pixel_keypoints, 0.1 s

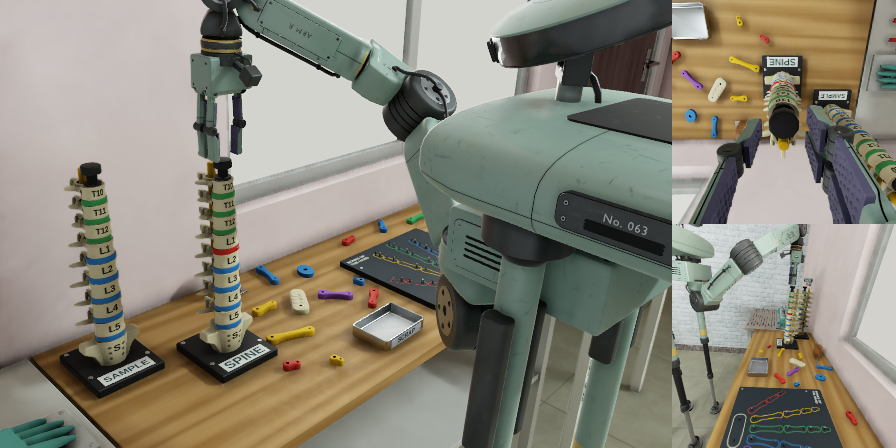R -185 -128 1073, -6 92 40, -69 25 -68, 42. Base. Camera 720, 3 -92 -39

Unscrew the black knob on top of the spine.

R386275502
